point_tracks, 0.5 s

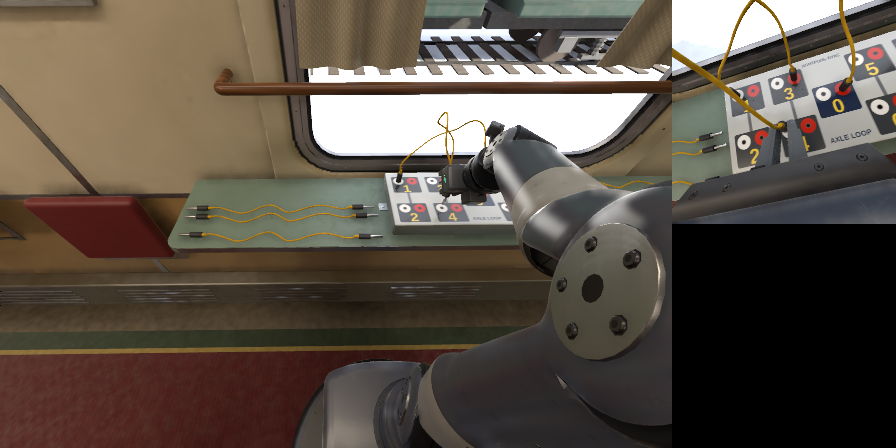R 257 -75 612, -1 9 100, 100 -1 1, 12. Base. Head 0 50. Camera 521, 0 -65 -76
0: (478.3, 175.5, 0.492)
1: (442.6, 189.8, 0.612)
2: (457.1, 189.6, 0.612)
base: (0.000, 0.000, 0.000)
head: (0.000, 0.865)

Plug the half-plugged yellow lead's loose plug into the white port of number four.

0: (475.0, 182.6, 0.505)
1: (443.3, 195.2, 0.624)
2: (452.2, 195.1, 0.624)
